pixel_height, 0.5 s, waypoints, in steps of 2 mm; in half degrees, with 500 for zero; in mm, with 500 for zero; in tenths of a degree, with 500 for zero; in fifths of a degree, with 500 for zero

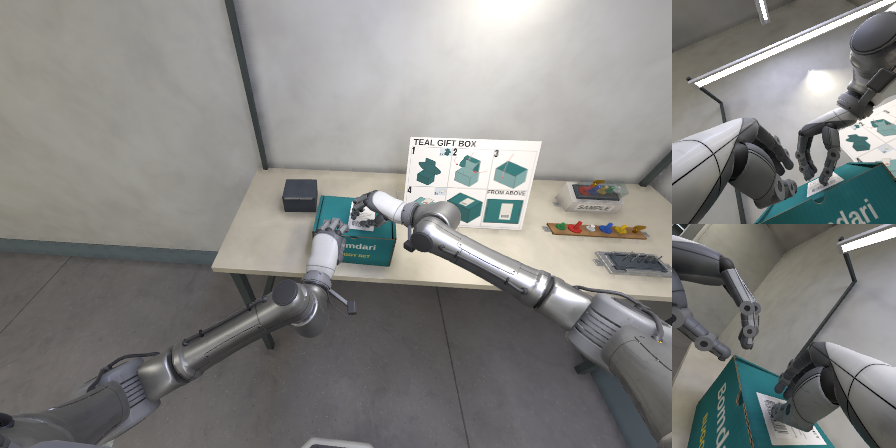R 69 562 562, -46 82 35, -66 -58 49, 14, tips 16 36 135, 25 65 135, 7 66 135, -12 66 132. L 17 536 474, 30 49 82, -1 86 -51, 14, tips 16 -36 134, 25 -65 135, 7 -66 135, -11 -66 132. Base. Head 5 46. Camera 1538, 0 72 69, 100 0 0

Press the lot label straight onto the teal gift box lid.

R359218488500500500501t500499499i500500500m500500500r500500500 L342235501500500500499t500500500i500500500m500500500r500500500 B500500500
